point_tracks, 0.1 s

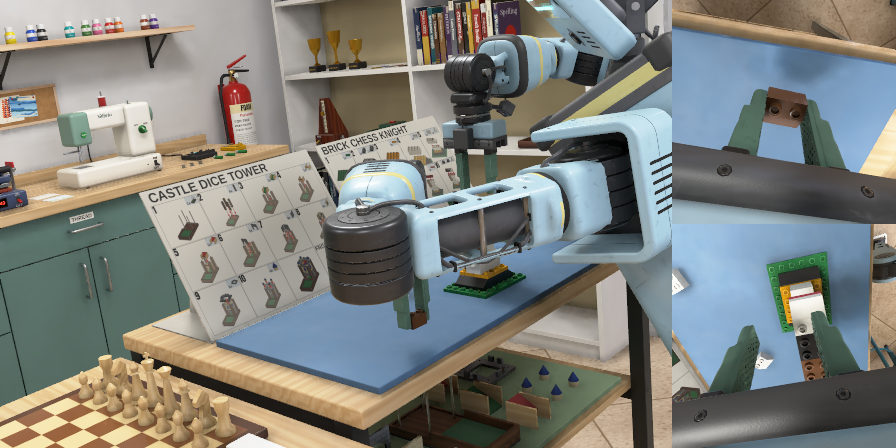R 265 -71 1528, 11 96 24, 71 9 -70, 48. L 119 142 1260, 12 97 23, -74 24 -63, 31. Base. Camera 1328, -12 -97 -23
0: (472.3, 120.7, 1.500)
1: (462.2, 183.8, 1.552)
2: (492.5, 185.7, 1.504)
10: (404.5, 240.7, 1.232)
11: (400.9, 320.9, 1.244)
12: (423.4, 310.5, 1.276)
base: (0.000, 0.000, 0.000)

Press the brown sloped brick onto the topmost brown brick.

0: (454.4, 125.1, 1.546)
1: (444.6, 186.5, 1.597)
2: (474.5, 188.0, 1.552)
10: (411.8, 214.4, 1.265)
11: (417.0, 290.2, 1.285)
12: (422.8, 286.0, 1.301)
